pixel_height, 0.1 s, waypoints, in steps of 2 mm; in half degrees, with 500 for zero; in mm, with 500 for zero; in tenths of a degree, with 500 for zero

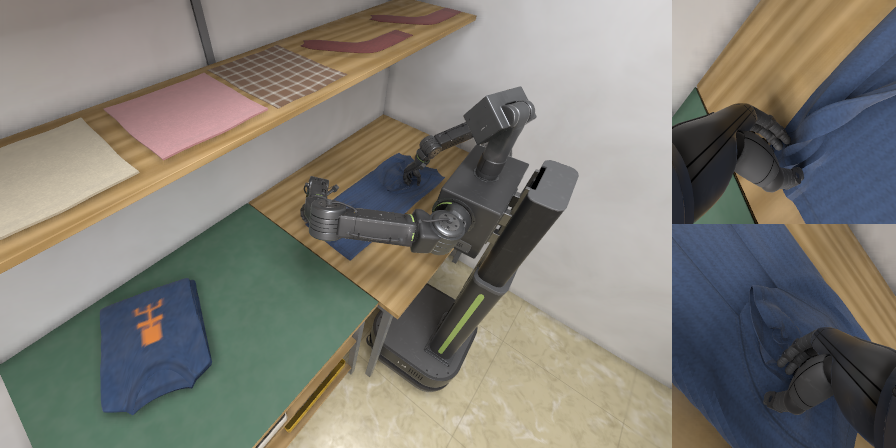R 371 959 1090, 31 93 -21, -77 37 52, 32, tips 13 17 105, 18 62 105, 3 61 105, -11 62 102, -23 64 92. L -55 957 857, 25 93 -27, 65 -37 -67, 32, tips 13 -17 104, 18 -61 105, 3 -62 105, -11 -62 102, -24 -64 92. Base. Camera 1766, 2 75 66, 100 -2 0

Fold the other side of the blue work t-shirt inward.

R412182404t500500500i500499501m500500500r500499500l501500499 L317219405501500501501t500500500i500500500r500500500l500500500 B501500500
